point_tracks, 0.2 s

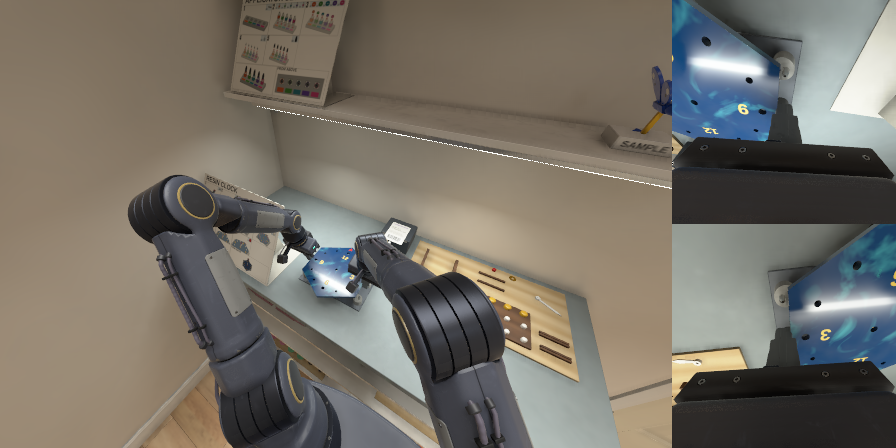R 98 197 733, 4 62 78, -86 -38 35, 0. L -95 120 821, 22 58 79, -86 -28 44, 0. Base. Head 32 41. Camera 697, 0 -75 -66
0: (367.6, 265.8, 0.639)
1: (367.7, 284.6, 0.729)
2: (362.2, 281.7, 0.736)
10: (297.6, 238.6, 0.727)
11: (306.9, 254.8, 0.826)
12: (311.3, 256.6, 0.817)
base: (0.000, 0.000, 0.000)
head: (0.556, 0.713)

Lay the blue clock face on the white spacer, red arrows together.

0: (366.3, 267.2, 0.645)
1: (366.1, 285.4, 0.737)
2: (360.7, 282.5, 0.743)
10: (298.4, 240.8, 0.731)
11: (307.9, 256.8, 0.829)
12: (312.3, 258.6, 0.820)
